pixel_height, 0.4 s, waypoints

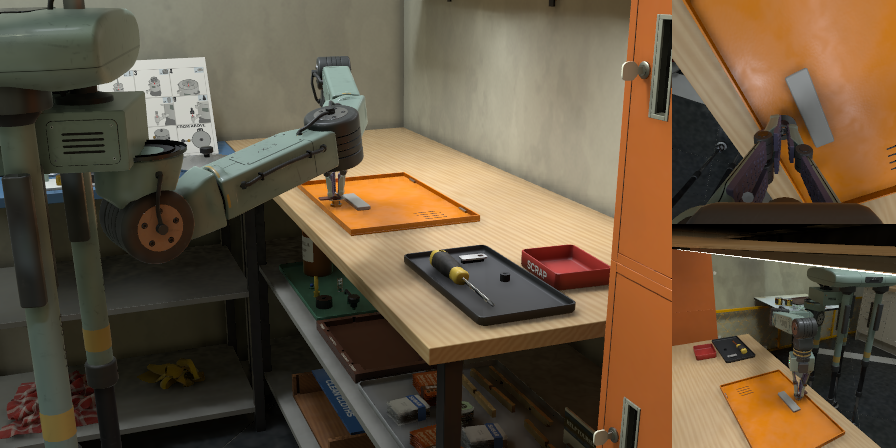R -9 435 1733, 0 100 0, 99 0 -15, 7. Base. Camera 482, -1 29 96, 100 2 0

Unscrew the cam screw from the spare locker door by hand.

R335186046500501500511 B500500500
